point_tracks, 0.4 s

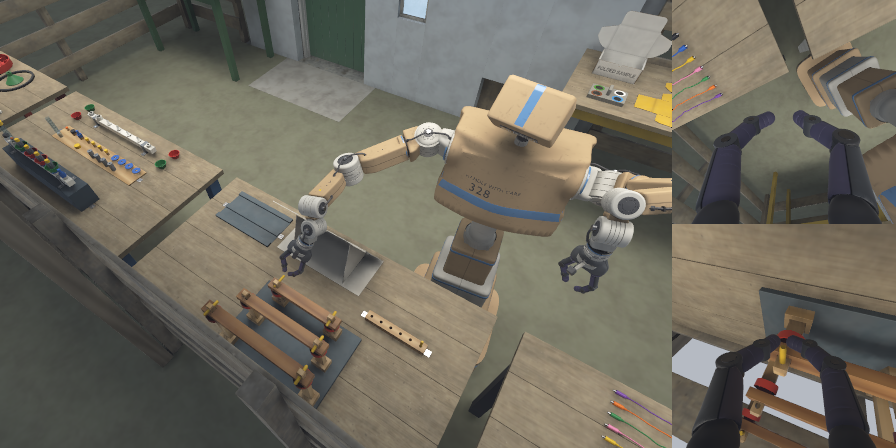R -176 173 1399, -44 69 57, 79 60 -11, 6, tips 0 -12 146, 0 11 147. L 682 170 1097, 7 64 76, -52 -63 58, 20, tips 0 19 146, 0 -18 147. Base. Camera 2200, -4 -61 -79
0: (299.7, 248.7, 1.330)
1: (284.3, 267.7, 1.401)
2: (289.9, 272.1, 1.398)
3: (0.000, -0.012, 0.146)
4: (0.000, 0.011, 0.147)
10: (589.7, 258.0, 1.006)
11: (565.0, 276.8, 1.109)
12: (577.4, 286.9, 1.086)
13: (0.000, 0.019, 0.146)
14: (0.000, -0.018, 0.147)
base: (0.000, 0.000, 0.000)

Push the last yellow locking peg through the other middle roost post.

0: (298.8, 249.9, 1.327)
1: (284.1, 269.5, 1.397)
2: (288.4, 272.8, 1.395)
3: (0.000, -0.005, 0.145)
4: (0.000, 0.002, 0.145)
10: (589.7, 258.1, 1.006)
11: (565.0, 276.9, 1.109)
12: (577.5, 287.0, 1.085)
14: (0.000, -0.019, 0.147)
